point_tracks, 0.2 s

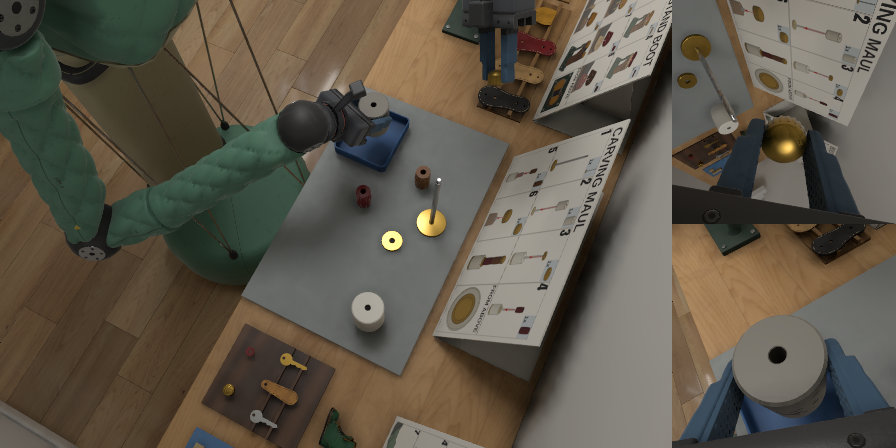R 73 -221 1232, 62 -26 74, 67 67 -32, 59. L 257 -239 998, 11 91 40, 51 29 -81, 31. Camera 1213, -8 -36 -93
0: (334.2, 118.5, 1.143)
1: (358.5, 98.0, 1.244)
2: (386.2, 122.8, 1.219)
10: (496.5, -7.7, 0.950)
11: (509.0, 73.9, 0.977)
12: (485.8, 70.8, 1.018)

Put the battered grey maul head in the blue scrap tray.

0: (333.6, 122.8, 1.167)
1: (358.6, 103.6, 1.268)
2: (382.7, 124.6, 1.246)
10: (496.7, -7.7, 0.950)
11: (502.0, 72.9, 0.990)
12: (492.8, 71.7, 1.006)
